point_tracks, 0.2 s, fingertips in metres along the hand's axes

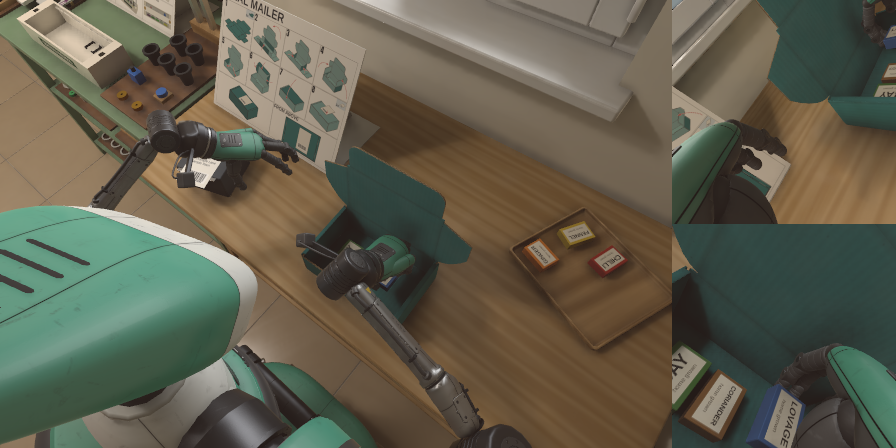R 98 91 879, 18 50 85, 63 -72 30, 51, tips 15 12 125, 24 79 125, 7 79 126, -10 43 56, -22 42 50. L -148 -98 939, 26 45 86, -93 34 11, 96, tips 16 3 124, 21 -98 126, 0 -119 121, -12 -99 122, -28 -98 106. Base. Camera 870, -9 -50 -86
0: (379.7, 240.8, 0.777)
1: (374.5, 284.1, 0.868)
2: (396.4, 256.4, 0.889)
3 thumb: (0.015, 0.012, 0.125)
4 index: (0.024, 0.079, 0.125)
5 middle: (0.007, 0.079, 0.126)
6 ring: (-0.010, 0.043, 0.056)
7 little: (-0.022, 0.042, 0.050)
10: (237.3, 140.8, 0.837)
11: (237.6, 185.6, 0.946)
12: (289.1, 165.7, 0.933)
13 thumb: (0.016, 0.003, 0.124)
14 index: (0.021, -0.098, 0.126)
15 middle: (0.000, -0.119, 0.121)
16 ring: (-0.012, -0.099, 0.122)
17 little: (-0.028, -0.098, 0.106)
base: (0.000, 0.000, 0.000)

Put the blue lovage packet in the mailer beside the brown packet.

0: (379.9, 250.0, 0.807)
1: (377.1, 288.0, 0.900)
2: (393.9, 266.4, 0.917)
3 thumb: (0.016, 0.024, 0.123)
4 index: (0.023, 0.073, 0.125)
5 middle: (0.006, 0.072, 0.124)
10: (237.2, 140.9, 0.836)
11: (237.7, 185.6, 0.946)
12: (289.0, 165.7, 0.933)
14 index: (0.021, -0.097, 0.127)
15 middle: (0.001, -0.118, 0.121)
17 little: (-0.028, -0.099, 0.105)
